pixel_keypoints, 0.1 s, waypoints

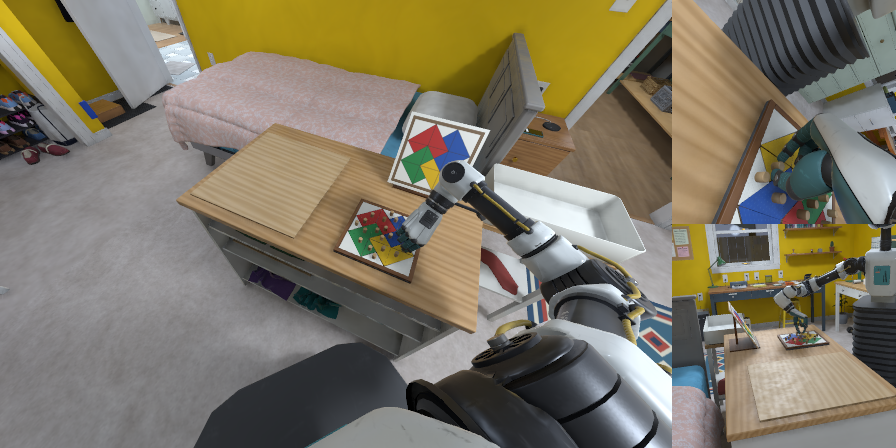R 207 62 658, -26 48 84, -53 66 -54, 1, tips 15 35 124, 16 60 125, 7 43 71, -10 40 64, -22 40 58. Base. Camera 579, 4 -62 -79

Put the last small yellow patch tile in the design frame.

R594501502570525504567536496t500498500i500502500m500500500r500500500l500500500 B500500500
